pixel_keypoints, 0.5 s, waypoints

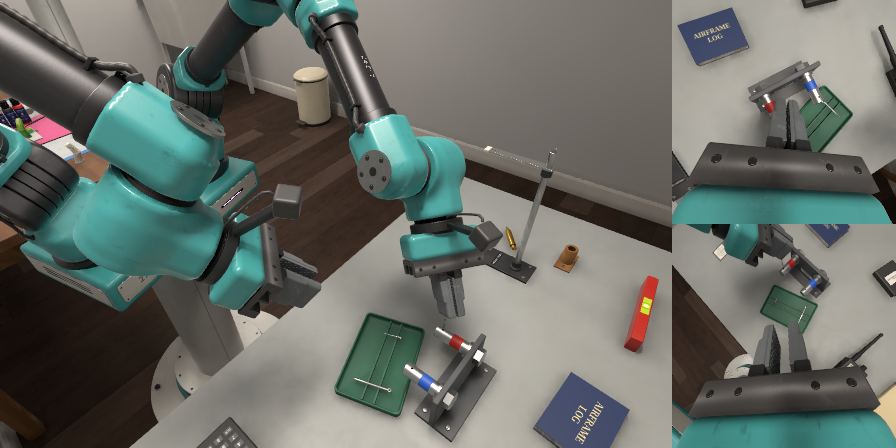R -40 71 457, 74 40 54, 21 63 -75, 14. L 154 110 530, 17 98 0, -98 17 -10, 2. Camera 563, -7 -76 -65

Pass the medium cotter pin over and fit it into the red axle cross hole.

L597494505606626506618622505
